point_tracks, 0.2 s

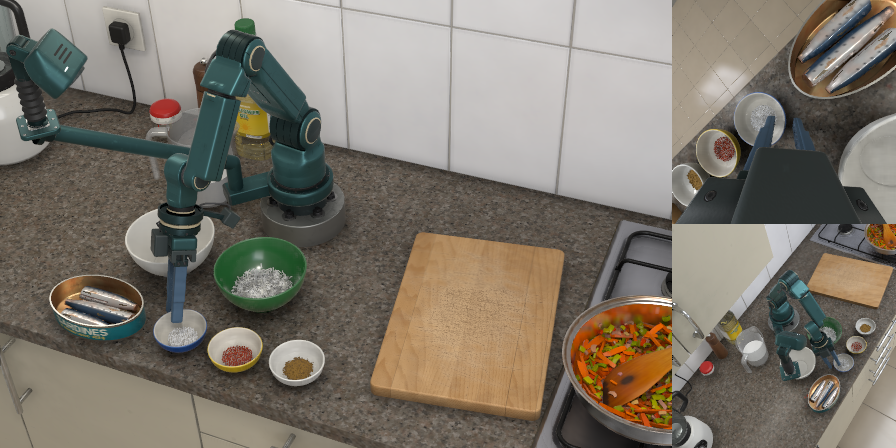R -256 136 1737, -11 93 35, -33 -36 87, 26. Camera 2128, -5 -77 -64
0: (178.0, 238.6, 1.695)
1: (176.6, 315.1, 1.717)
2: (170.6, 302.5, 1.757)

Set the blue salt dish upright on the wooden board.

0: (177.9, 239.9, 1.696)
1: (176.4, 316.4, 1.718)
2: (170.4, 303.7, 1.758)
